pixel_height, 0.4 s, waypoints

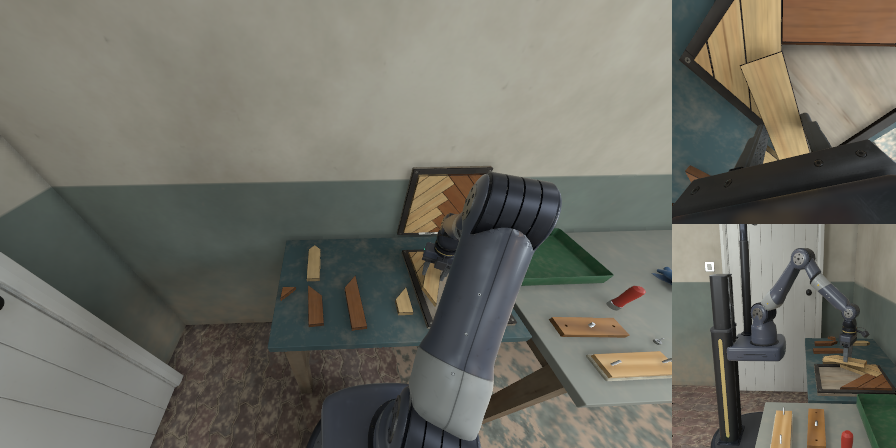R 343 655 477, -1 100 -1, 91 0 -42, 49. Base. Camera 733, 0 66 75, 100 0 0

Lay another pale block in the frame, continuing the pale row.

R441277065500536500488 B500500500
